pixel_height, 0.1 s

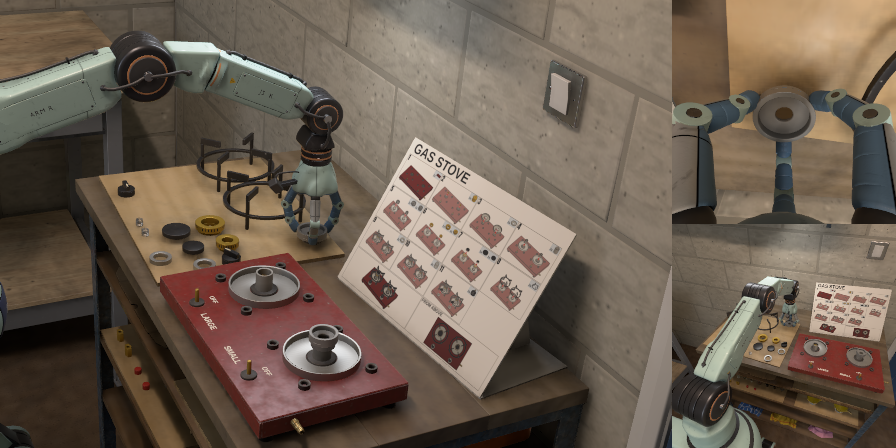R 16 949 1815, 0 100 0, -8 0 100, 53, tips 0 -34 146, 29 18 146, -31 17 146. Base. Camera 988, 3 46 89, 100 -7 0

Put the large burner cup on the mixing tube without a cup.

R311216069500500500485t500510497i487492496m513493496 B500500500
